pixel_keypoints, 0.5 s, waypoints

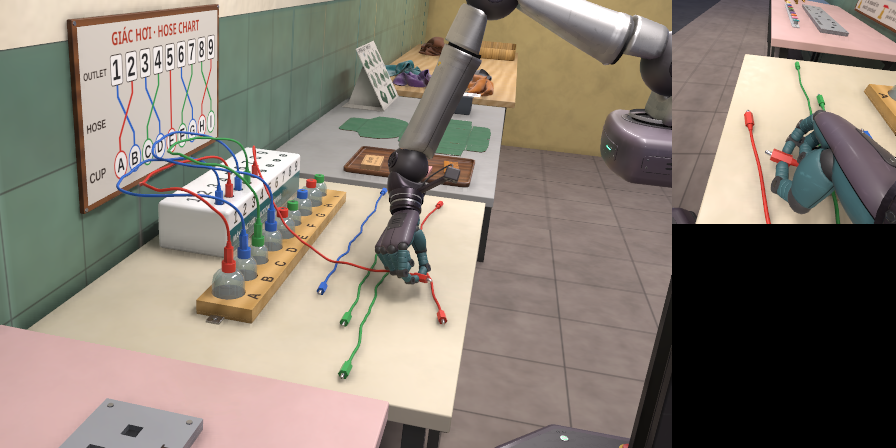R 151 108 1278, 31 95 8, -57 25 -78, 2, tips 18 34 106, 19 57 107, 6 45 62, -10 43 55, -22 42 50. Base. Camera 566, 6 -93 -35

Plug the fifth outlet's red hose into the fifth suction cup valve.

R562459485584552484580556487t501508496i501493497m500500500r500500500l501499501 B500500500
